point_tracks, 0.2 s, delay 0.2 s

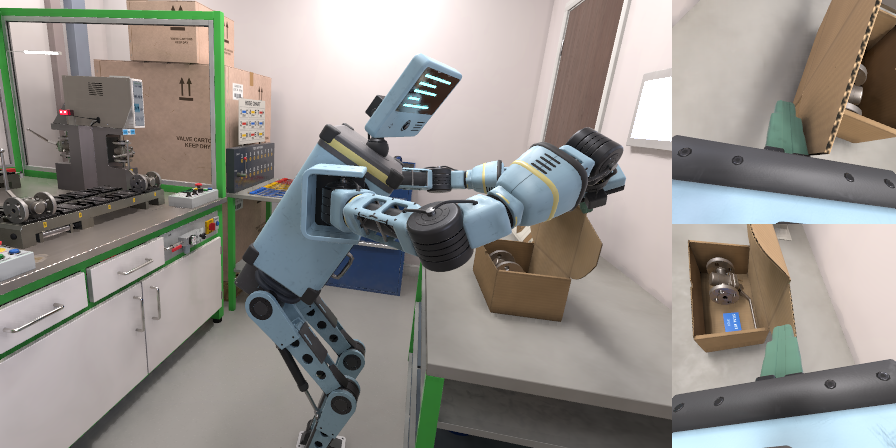R 546 -38 869, 45 42 79, 89 -31 -34, 0. L 686 -6 1344, -4 82 -57, -100 -7 -2, 0. Base. Camera 485, 6 -96 -26
0: (587.9, 177.6, 0.774)
1: (580.3, 207.2, 0.872)
2: (590.4, 204.2, 0.865)
10: (529.8, 193.5, 1.413)
11: (535.3, 220.9, 1.344)
12: (541.2, 221.3, 1.344)
base: (0.000, 0.000, 0.000)

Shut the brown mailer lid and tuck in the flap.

0: (625.4, 215.8, 0.753)
1: (600.8, 241.6, 0.859)
2: (611.9, 242.1, 0.852)
10: (529.8, 193.6, 1.413)
11: (535.4, 221.0, 1.344)
12: (541.2, 221.4, 1.344)
base: (0.000, 0.000, -0.001)
